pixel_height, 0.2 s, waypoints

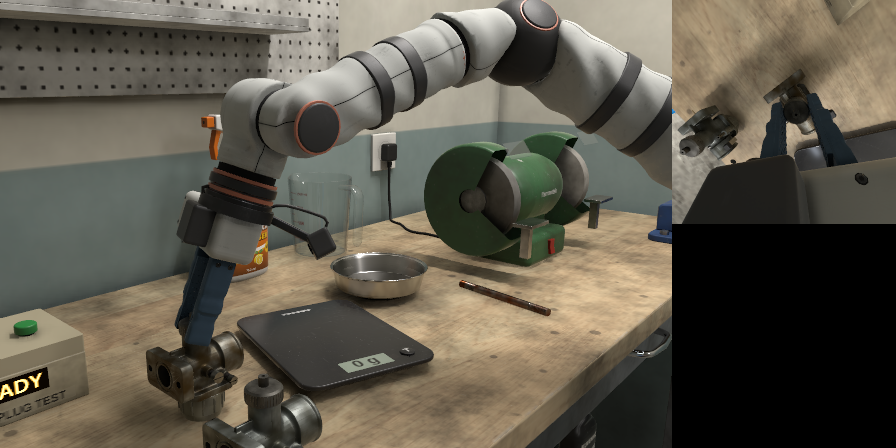R -130 229 549, -31 94 -16, -45 0 89, 28. Camera 324, 0 23 97, 100 0 0

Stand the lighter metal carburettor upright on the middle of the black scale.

R197328095500500500490
